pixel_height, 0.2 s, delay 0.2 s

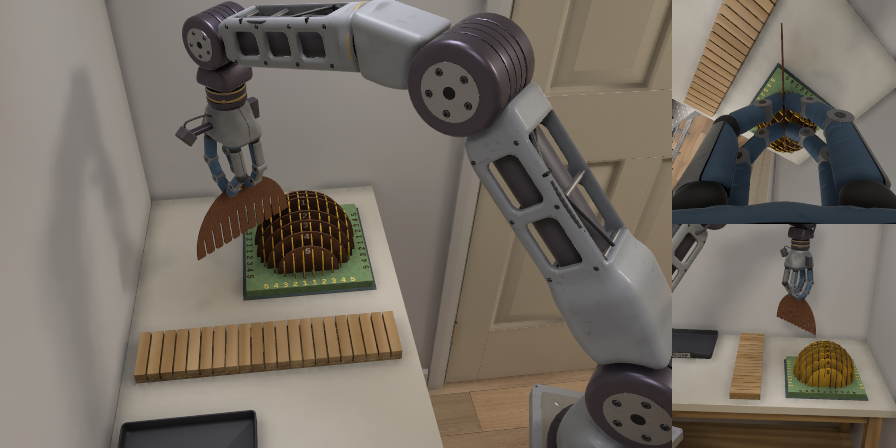R -160 612 844, 0 100 0, -71 0 70, 0, tips 18 -6 146, 18 7 146, -18 6 146, -18 -6 146. Base. Camera 854, 0 64 77, 100 0 0

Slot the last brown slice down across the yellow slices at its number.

R260161245501534500501t500510495i500486493m500485493r500515492 B500500500
